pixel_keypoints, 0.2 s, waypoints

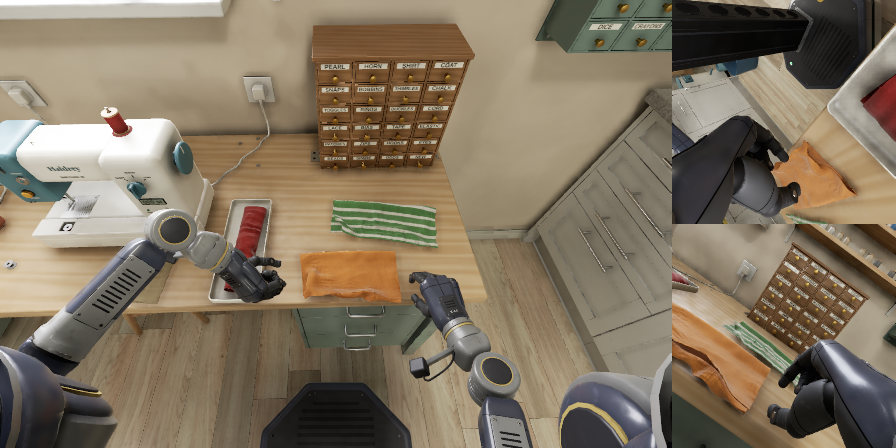R 176 145 665, -18 5 98, -15 -99 2, 12, tips 15 27 124, 16 66 125, 7 43 74, -10 40 66, -21 39 60. L -124 109 636, 60 -6 80, -26 -96 12, 16, tips 15 -25 124, 15 -68 125, 7 -43 74, -10 -40 66, -21 -39 60. Base. Head 0 55. Camera 904, 0 -57 -82

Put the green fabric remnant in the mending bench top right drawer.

R609610493581608494579582494t500501500i500500500m500500500r500500500l500500500 L391593493440563493443582494t500500500i500500500m500500500r500500500l500500500 B500500500
